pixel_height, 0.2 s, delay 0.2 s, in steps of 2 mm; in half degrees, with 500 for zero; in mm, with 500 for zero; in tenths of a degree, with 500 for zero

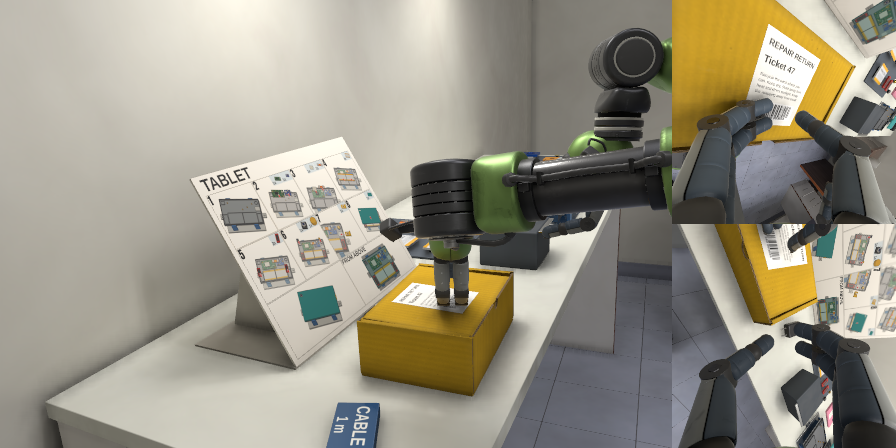R 278 235 816, -62 74 26, -58 -65 49, 22, tips 0 -20 145, 12 19 146, -12 19 146. L 135 294 750, 10 86 51, 16 -52 84, 24, tips 0 21 145, 12 -20 147, -12 -20 147. Base. Camera 1200, -2 26 97, 100 8 0

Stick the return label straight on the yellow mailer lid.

R541218483500500500499t500500500i500500500m500500500 L450284452500500501500t500500500i500501500m500500500 B500500500
